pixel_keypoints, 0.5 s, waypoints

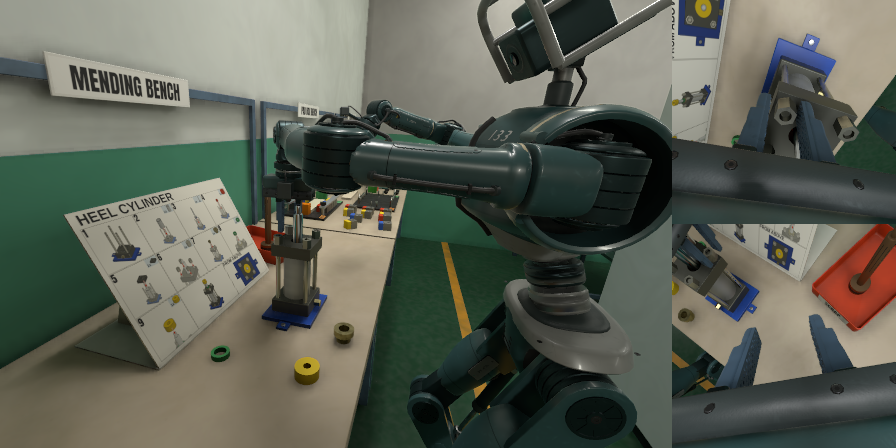R 7 -164 933, -58 81 -9, -52 -28 81, 49. L -110 8 759, -5 96 29, 99 9 -11, 27. Base. Camera 430, 5 -95 -30

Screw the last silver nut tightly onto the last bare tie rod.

L453428500459501528446507471 B500500500
